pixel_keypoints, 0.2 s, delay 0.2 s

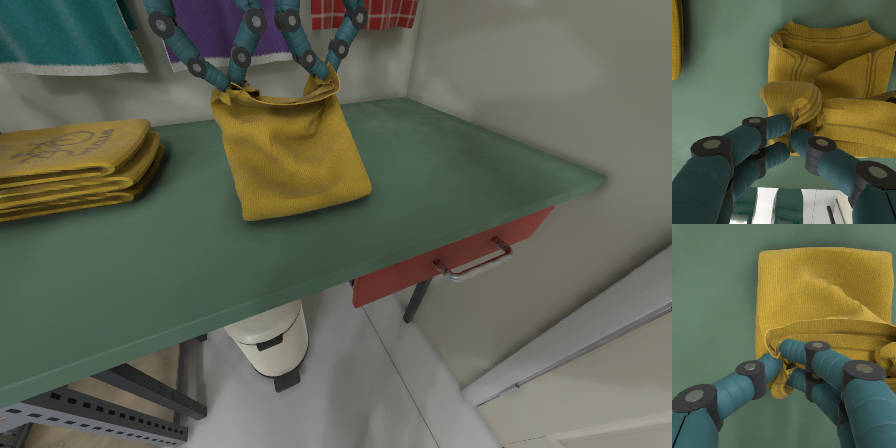R -16 -190 268, 1 74 67, -91 29 -30, 0, tips 0 -10 145, 12 5 146, -12 6 147. L -120 -159 238, 0 74 67, 92 -26 29, 0, tips 0 13 145, 12 -3 147, -12 -2 146. Base. Head -15 42. Camera 1044, 0 -74 -67

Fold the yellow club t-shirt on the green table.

R472121707486302647473305650t500521488i500485492m500482491 L351119743404319669384322668t500477488i500520489m500515492 B500500500
